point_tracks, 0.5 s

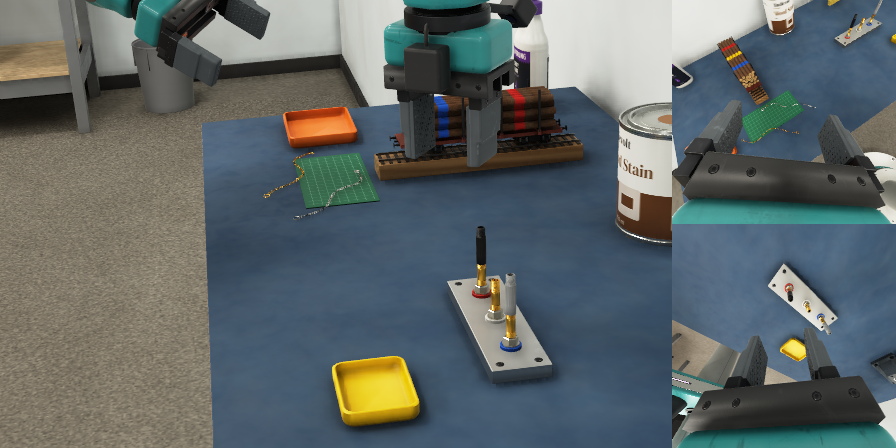R 97 -69 951, 7 92 39, 85 15 -51, 47. L -117 -204 1272, 84 52 -12, -47 61 -64, 94. Camera 475, -6 -92 -39
0: (445.8, 1.2, 0.905)
1: (414.7, 137.4, 0.968)
2: (486.0, 146.7, 0.934)
10: (145.5, -9.2, 1.287)
11: (205.1, 69.5, 1.235)
12: (258.2, 18.6, 1.308)

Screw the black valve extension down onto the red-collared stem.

done
